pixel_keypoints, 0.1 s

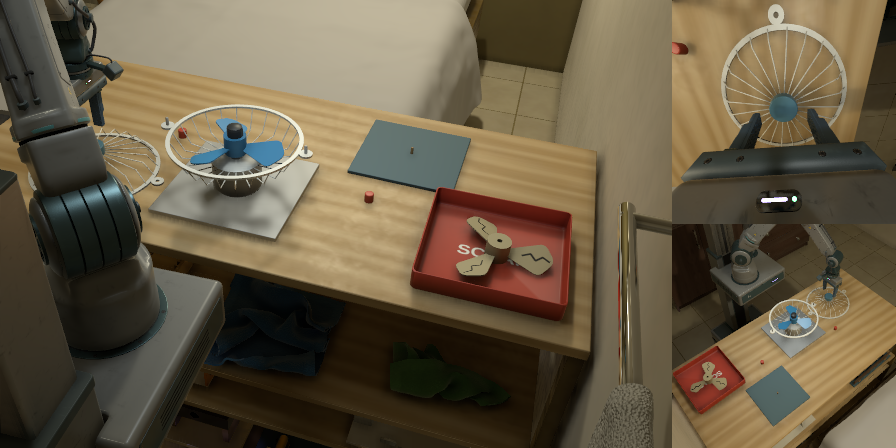R -474 -181 1342, -5 77 64, -30 60 -74, 66. Base. Camera 816, 4 -78 -63

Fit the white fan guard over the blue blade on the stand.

R242280505 B500500500
